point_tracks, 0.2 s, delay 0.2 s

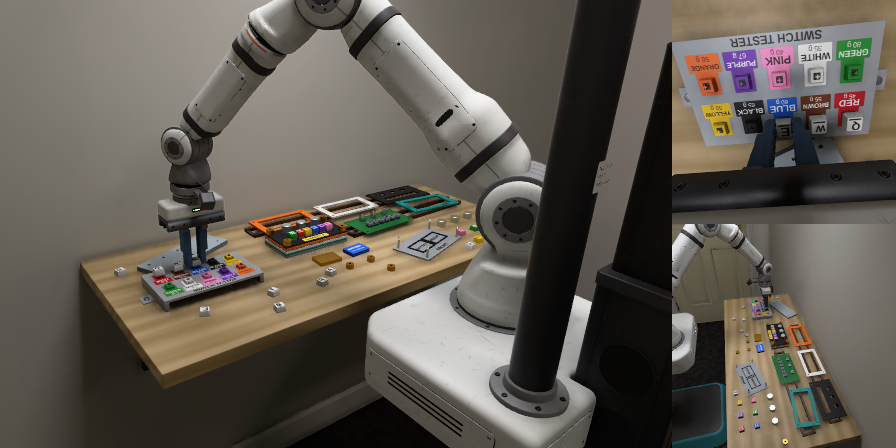R -271 65 1036, -4 93 38, -79 20 -58, 17. Camera 498, 3 -93 -37
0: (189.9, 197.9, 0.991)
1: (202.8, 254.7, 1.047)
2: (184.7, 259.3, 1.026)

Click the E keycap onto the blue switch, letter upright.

0: (190.2, 206.8, 0.997)
1: (199.2, 263.9, 1.048)
2: (189.4, 266.5, 1.037)
